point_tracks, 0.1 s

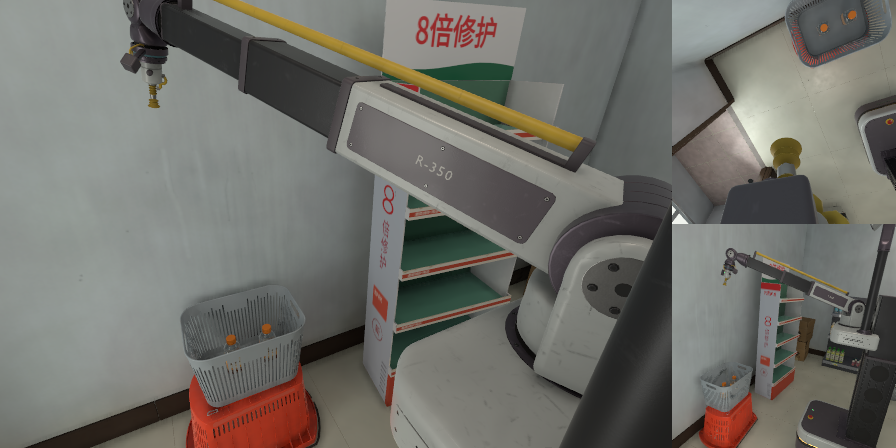R -413 -267 789, -21 82 53, 94 2 33, 40. Camera 1362, 1 -90 -43
0: (148.9, 47.7, 0.725)
1: (138.1, 103.5, 0.779)
2: (167.7, 107.0, 0.799)

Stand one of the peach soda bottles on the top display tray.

0: (166.6, 78.4, 0.754)
1: (153.6, 127.4, 0.815)
2: (181.2, 131.9, 0.832)
